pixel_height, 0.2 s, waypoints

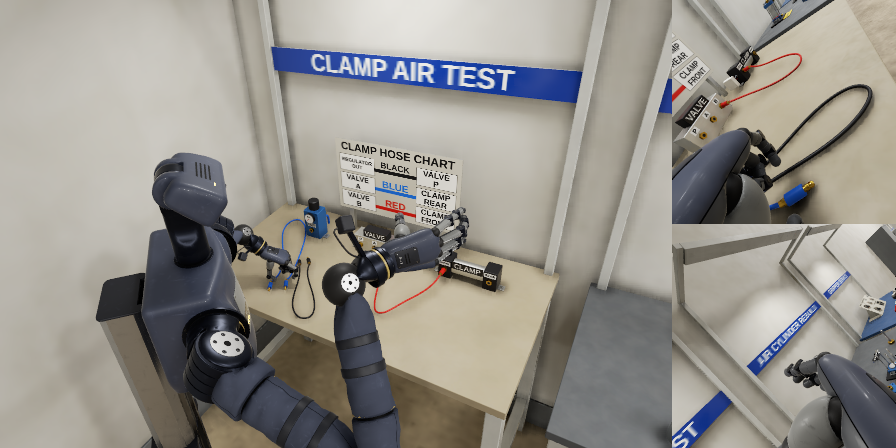R 136 502 778, 37 3 93, 91 -20 -35, 96, tips 15 -12 123, 21 106 124, 4 106 125, -13 107 122, -28 104 102. L -272 1117 1377, 12 99 -6, -99 12 10, 36, tips 15 -11 113, 15 -82 113, 6 -43 74, -10 -41 66, -21 -39 60. Base. Camera 1150, -4 54 84, 100 8 0

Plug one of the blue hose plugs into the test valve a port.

R428216648 L282277033489501503483t502489494i502512494m500499499r500500500l500500500 B499500500
